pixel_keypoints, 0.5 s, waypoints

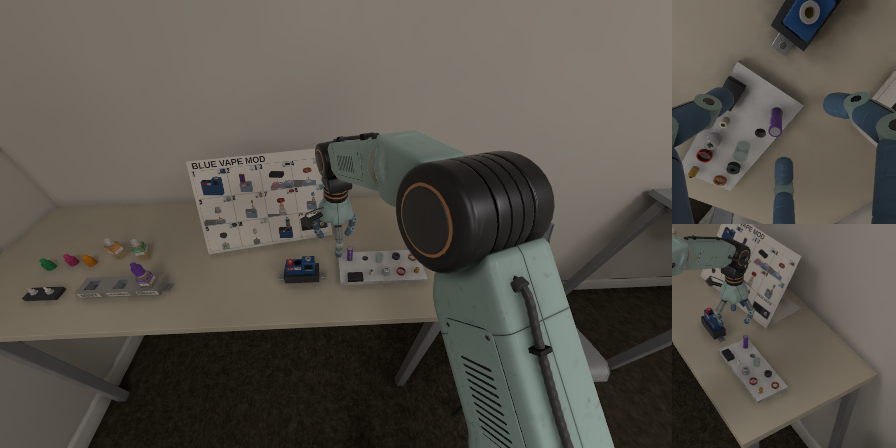R -1 41 709, 0 73 68, -14 -68 72, 78, tips 0 -53 147, 38 22 147, -37 22 147. Camera 1498, 0 -73 -69

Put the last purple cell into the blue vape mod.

R514469536517526557507508508t500521500i481489500m518490500
